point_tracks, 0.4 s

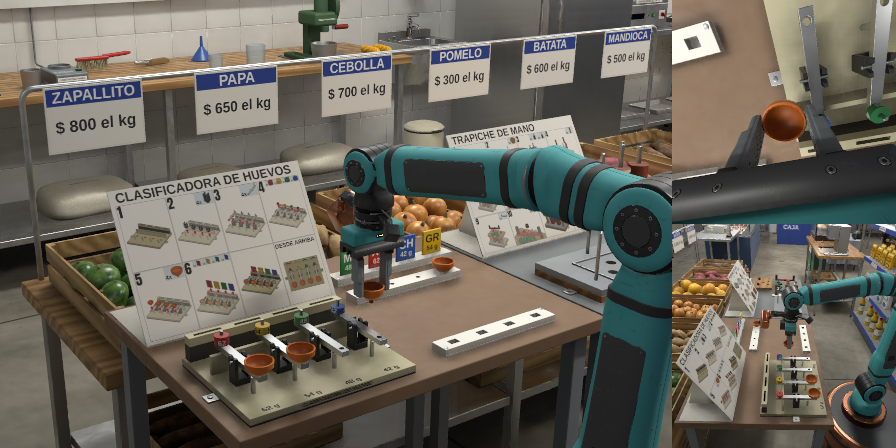R 65 114 1688, 0 94 33, -83 19 -53, 47. Camera 767, 0 -95 -32
0: (371.5, 223.4, 1.648)
1: (385.3, 281.3, 1.705)
2: (355.6, 289.4, 1.670)

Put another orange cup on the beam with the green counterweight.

0: (349.6, 239.4, 1.548)
1: (364.0, 300.8, 1.604)
2: (333.6, 309.1, 1.571)
